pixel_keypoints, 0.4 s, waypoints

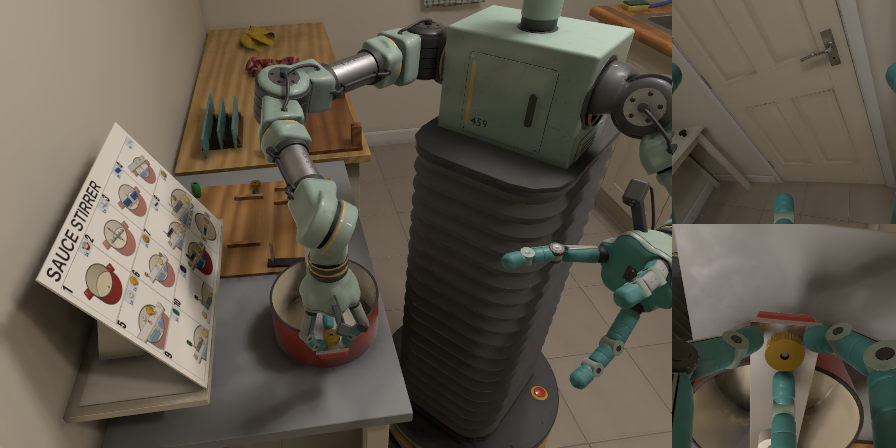R -7 186 830, 2 79 62, -96 -16 25, 34, tips 0 -25 146, 21 12 146, -22 13 147. L 242 90 509, -88 37 -30, -47 -59 65, 142, tips 0 82 147, 71 -41 147, -71 -41 147. Base. Camera 788, -3 -78 -62

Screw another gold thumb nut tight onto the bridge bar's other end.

R491587500505651523484674477t500502500i500500500m500500500 L809560501675554501798719500 B500500500
